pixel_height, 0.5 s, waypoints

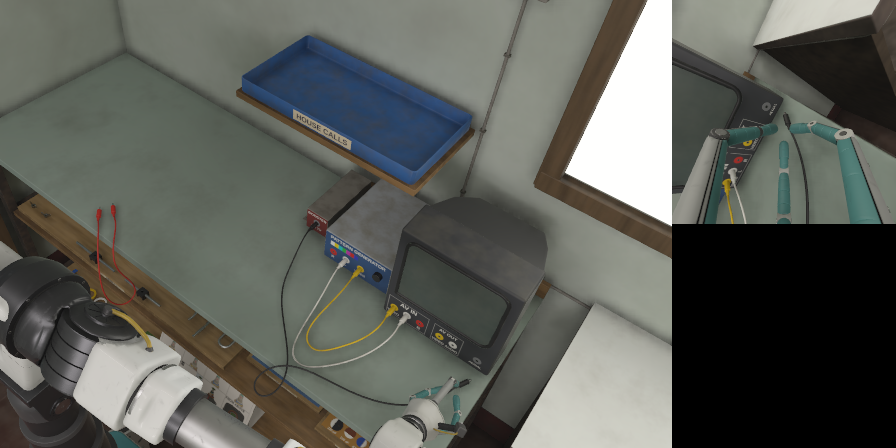R 349 1239 645, 55 51 66, -32 86 -39, 22, tips 0 -18 199, 15 8 199, -15 9 200. Base. Camera 1283, 6 74 67, 100 -8 0

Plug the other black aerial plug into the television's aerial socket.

R443385041500544500499t500501500i500499500m500500500 B500500500
